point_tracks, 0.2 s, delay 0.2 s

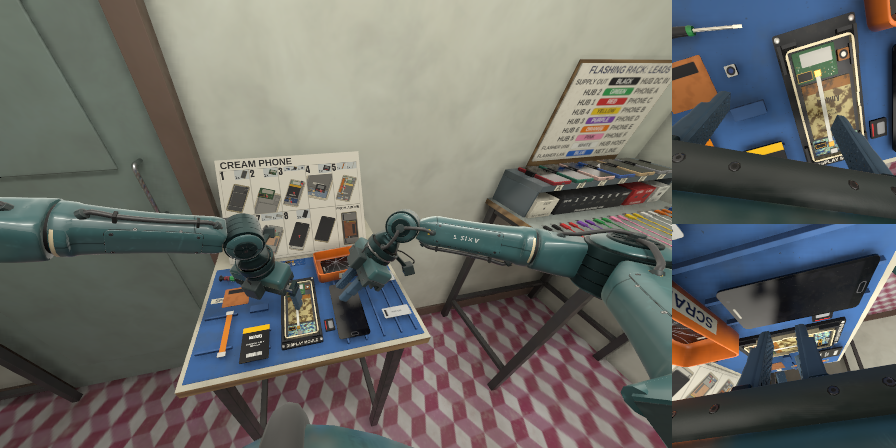R 18 155 528, -56 73 38, 20 57 -80, 25. L -143 170 519, 6 71 70, 96 16 -25, 110. Base. Camera 481, 0 -82 -58
0: (374.7, 254.2, 0.482)
1: (340.5, 281.5, 0.546)
2: (344.9, 297.0, 0.510)
10: (258.1, 266.2, 0.436)
11: (299.1, 303.3, 0.503)
12: (249.3, 289.6, 0.535)
base: (0.000, 0.000, 0.000)

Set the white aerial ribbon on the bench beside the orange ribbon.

0: (374.6, 254.3, 0.482)
1: (340.4, 281.5, 0.546)
2: (344.8, 297.0, 0.510)
10: (284.4, 252.3, 0.474)
11: (318.0, 285.3, 0.552)
12: (264.0, 291.5, 0.538)
